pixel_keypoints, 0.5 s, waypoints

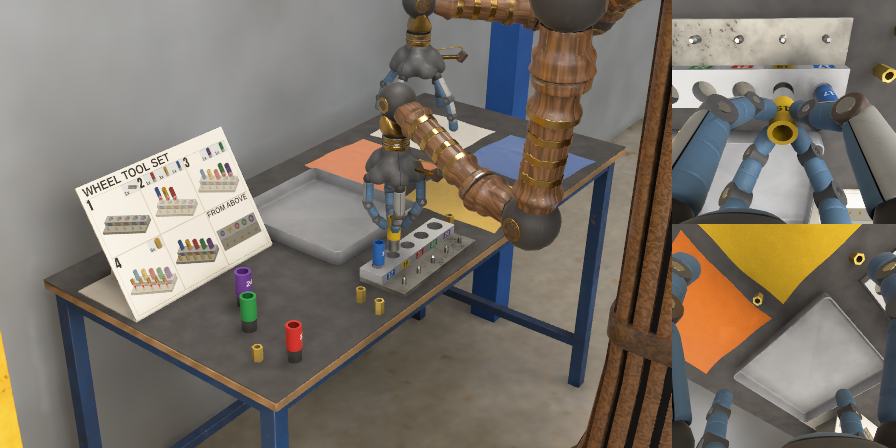R 196 -270 2471, 0 88 47, -63 37 -69, 195, tips 0 -110 179, 109 0 179, 0 109 179, -109 0 179. L 127 -6 2224, 0 88 47, 13 47 -87, 22, tips 0 21 178, 22 -1 179, 0 -21 178, -19 -1 179. Base. Camera 1166, 0 -88 -47

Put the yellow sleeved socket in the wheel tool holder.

R580266500602316500552355500 L558433504557510506554501501t500483491i472500483m500524486r527499483 B500500500
